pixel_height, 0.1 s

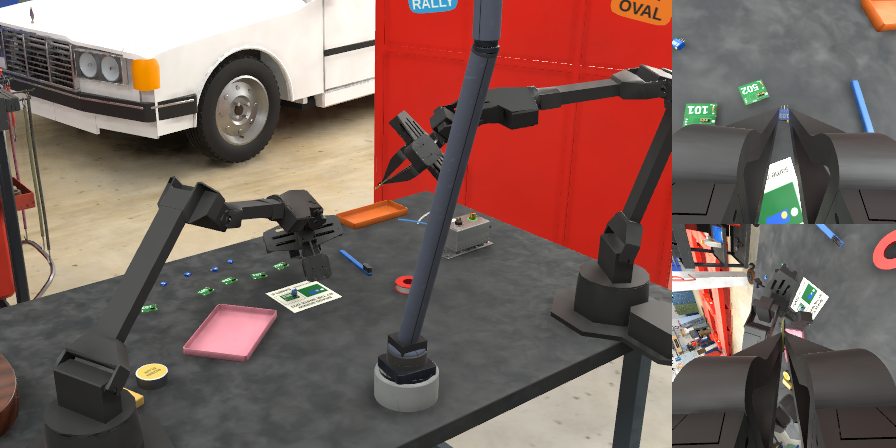R 87 533 1523, -69 69 24, 64 73 -26, 1. L -77 741 1665, -8 76 64, 95 -12 27, 9. Camera 783, 0 38 93, 100 1 0

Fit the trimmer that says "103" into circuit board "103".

R385188240499498502499 L290239070498473470495
